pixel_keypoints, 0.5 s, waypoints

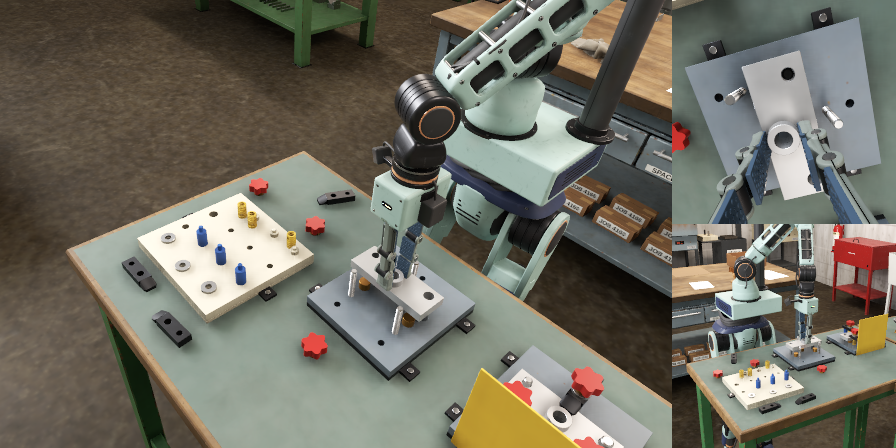R 93 72 830, -7 76 65, 74 -40 54, 31. Base. Camera 1543, 7 -76 -65

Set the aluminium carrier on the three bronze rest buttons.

R569488509553579519562571498 B500500500
